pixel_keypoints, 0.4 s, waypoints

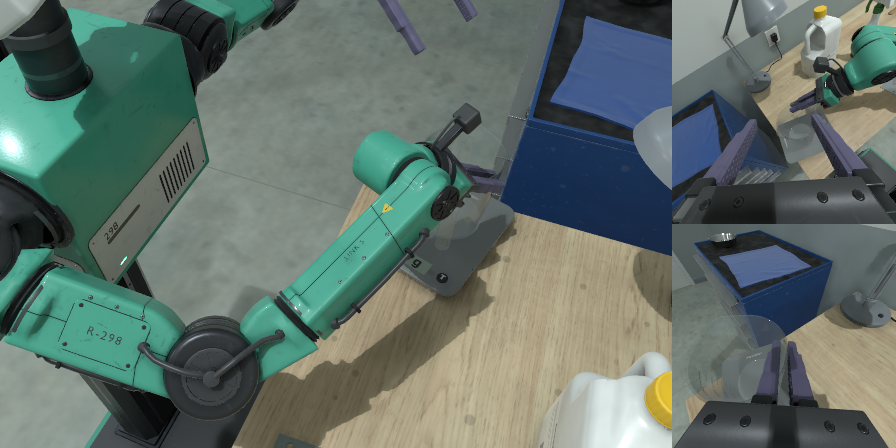R 221 -61 817, 70 2 71, 47 74 -49, 10. L 139 -257 750, 55 82 14, -79 57 -25, 80. Camera 755, 0 -63 -78

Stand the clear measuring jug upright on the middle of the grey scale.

R604431513647434509656448515 L556111499576234500632179499
